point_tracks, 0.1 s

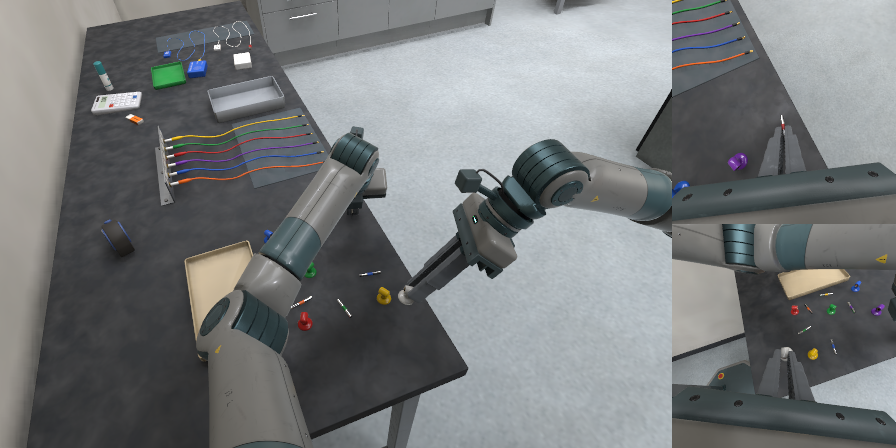R 132 105 657, -56 66 51, 8 -57 82, 13. L 38 -36 945, 3 29 96, 100 -7 -1, 5. Camera 682, -5 -68 -73
0: (470.5, 241.0, 0.596)
1: (417.3, 295.2, 0.643)
2: (415.6, 281.0, 0.670)
10: (352.0, 188.0, 0.830)
11: (356.7, 207.1, 0.944)
12: (346.1, 207.8, 0.945)

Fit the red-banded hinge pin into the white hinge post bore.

0: (465.7, 238.1, 0.600)
1: (412.9, 289.4, 0.653)
2: (411.9, 280.9, 0.669)
10: (352.0, 186.5, 0.826)
11: (355.7, 205.9, 0.941)
12: (347.0, 206.2, 0.941)
